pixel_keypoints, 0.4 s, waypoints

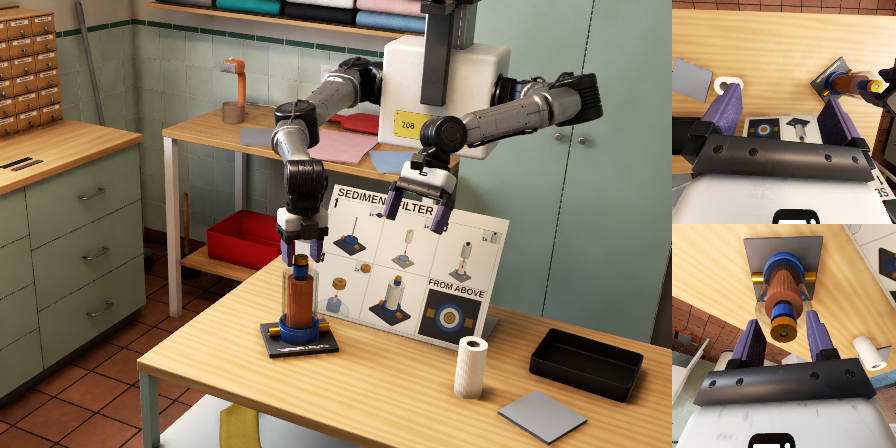R -72 67 1684, -5 92 38, 92 -11 38, 51. L 149 -8 1555, -33 94 -5, -81 -26 52, 94. Base. Camera 911, 5 -92 -38

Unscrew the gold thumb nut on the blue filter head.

R467469501457551505472547497 L596404500551480500602503500 B500500500
